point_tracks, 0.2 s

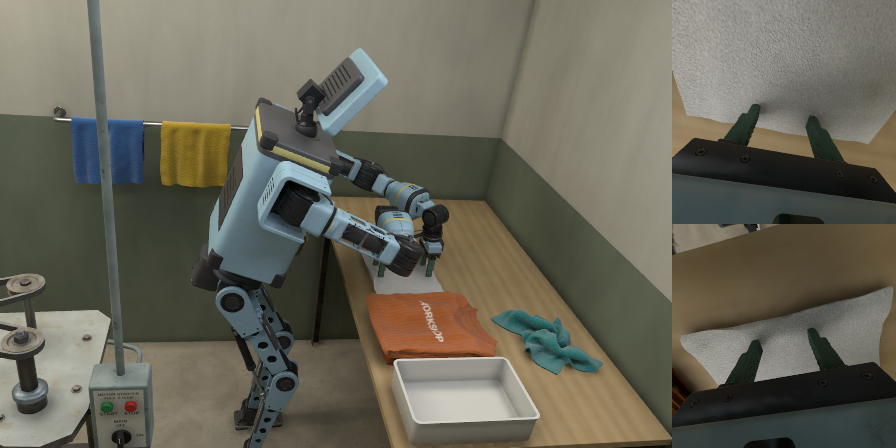R 149 154 2180, -10 87 48, -17 -49 85, 64. L 320 156 2219, -9 88 47, -15 -48 87, 65. Base. Camera 1981, 11 -87 -47
0: (382.3, 237.4, 2.122)
1: (380.4, 273.7, 2.144)
2: (374.9, 260.4, 2.216)
10: (430.4, 237.6, 2.163)
11: (421.8, 260.5, 2.256)
12: (428.2, 273.4, 2.182)
base: (0.000, 0.000, 0.000)

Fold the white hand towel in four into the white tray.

0: (382.3, 238.0, 2.123)
1: (380.3, 274.2, 2.144)
2: (374.8, 261.0, 2.216)
10: (430.0, 238.1, 2.164)
11: (421.4, 260.9, 2.257)
12: (427.8, 273.8, 2.183)
